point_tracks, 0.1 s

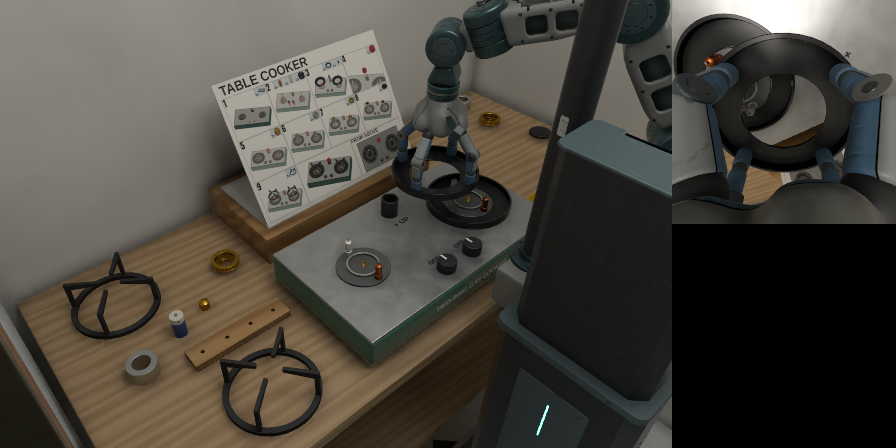R 203 -119 1182, 2 77 64, -82 -36 46, 133, tips 0 -77 159, 76 0 159, 0 76 159, -76 0 159. Base. Camera 832, -2 -77 -64
0: (439.5, 112.7, 1.105)
1: (468.5, 176.7, 1.147)
2: (401.5, 153.5, 1.217)
3: (0.000, -0.077, 0.159)
4: (0.076, 0.000, 0.159)
5: (0.000, 0.076, 0.159)
6: (-0.076, 0.000, 0.159)
base: (0.000, 0.000, 0.000)

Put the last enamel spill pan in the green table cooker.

0: (422.3, 127.2, 1.064)
1: (459.5, 195.5, 1.099)
2: (378.8, 166.3, 1.181)
3: (0.000, -0.117, 0.142)
4: (0.127, 0.000, 0.133)
5: (0.000, 0.126, 0.133)
6: (-0.127, 0.000, 0.133)
